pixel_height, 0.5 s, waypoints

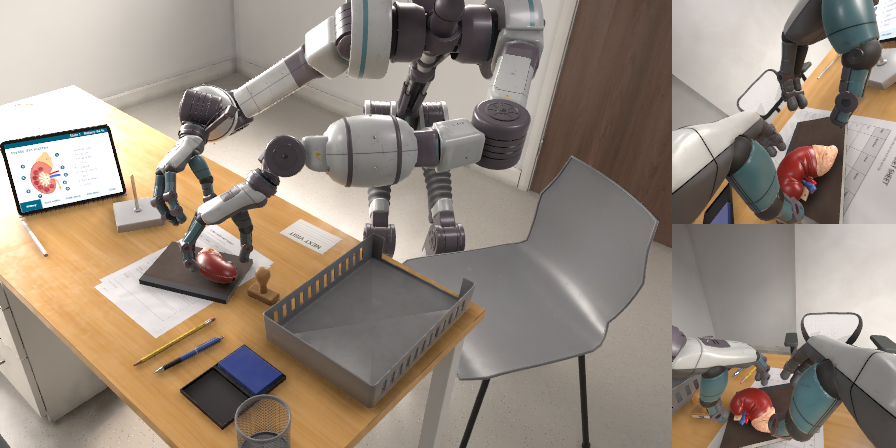R -268 727 1071, 33 78 -53, -66 -21 -72, 60, tips 21 18 153, 30 98 154, 6 98 155. L -206 777 980, -8 98 -19, 90 15 41, 85, tips 22 -4 153, 30 -110 155, 6 -110 155. Camera 839, 2 57 82, 100 -4 0

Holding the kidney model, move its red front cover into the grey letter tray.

R193210111500500500501t500500500i500500500 L217250074494499490499t500499500i500500500m500500500
